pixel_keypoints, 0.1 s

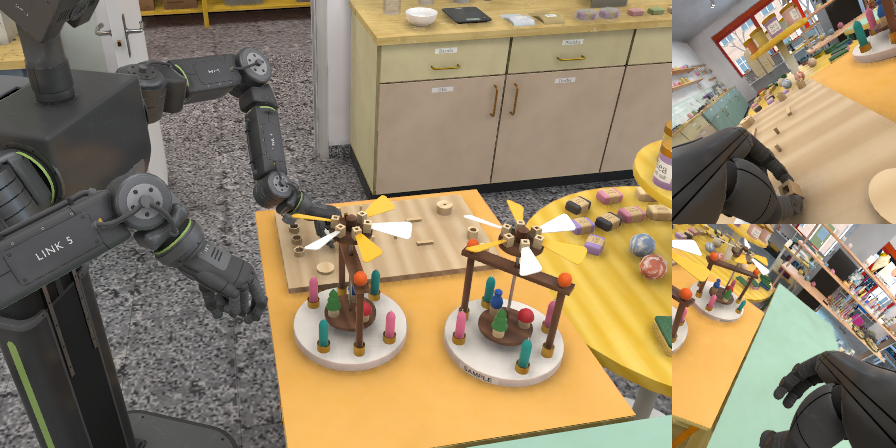R -137 118 860, 0 83 55, 100 5 -8, 30, tips 12 18 104, 20 61 105, 6 60 105, -8 34 55, -18 33 50. L 0 43 1511, 27 85 46, -92 36 -12, 2, tips 13 -29 104, 14 -50 105, 5 -37 58, -9 -34 52, -17 -33 47. Base. Camera 909, -1 -83 -56

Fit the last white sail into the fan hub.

R389520500378628500418631500t500500500i500499500m500500500r500500499l501500499 L485448492497517493502513492t502483494i502516493m500500498r500500498l500500498 B500500500
